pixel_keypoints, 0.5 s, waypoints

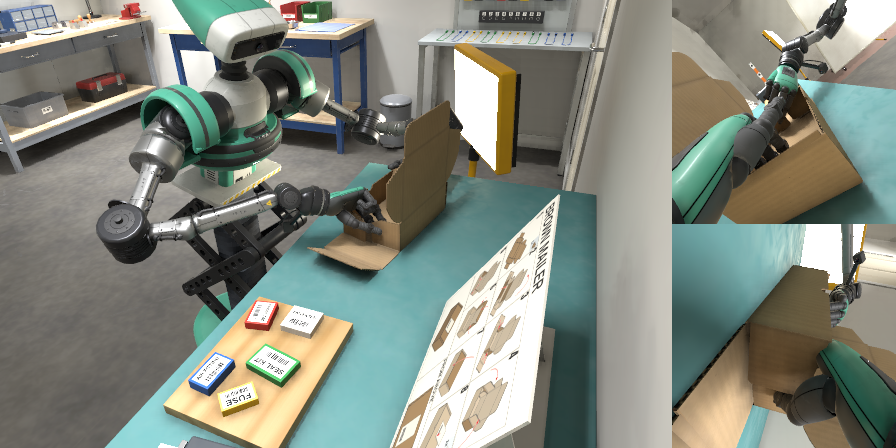R 96 11 1065, 79 61 -10, 50 -53 69, 0, tips 14 40 123, 23 51 126, 6 51 124, -10 43 56, -22 41 51. L 192 -90 1213, -23 96 15, 54 0 84, 0, tips 55 -104 75, 21 -63 126, 4 -48 120, -13 -50 117, -33 -52 107. Base. Camera 616, -5 -85 -53

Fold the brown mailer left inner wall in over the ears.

R502470505540523502545513506t508539477i493476488m498481489r500500500l501499501 L583395502574463510571463510t500500500i500500500m500503498r501499501l500501500 B500500500
